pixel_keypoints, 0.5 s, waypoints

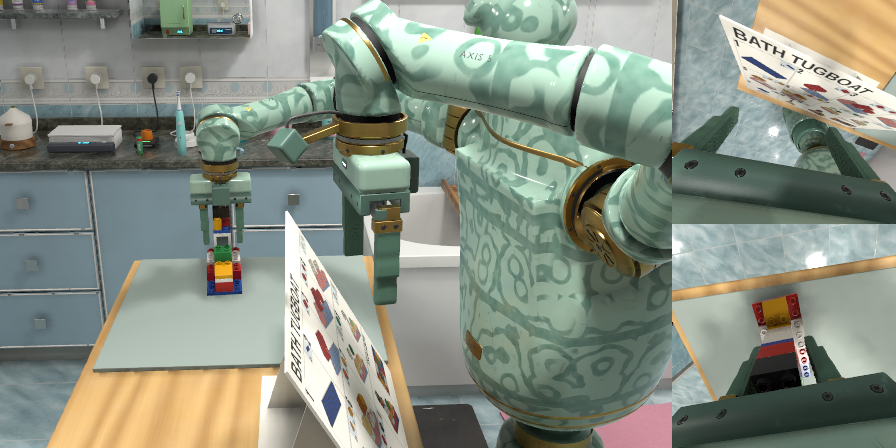R -216 24 1465, -1 93 35, 99 -5 14, 52. L 32 42 759, 0 94 35, -22 -34 92, 110. Base. Camera 619, 0 -94 -35

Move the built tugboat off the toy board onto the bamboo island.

R383425499376514500397513497 L532386500 B500500500
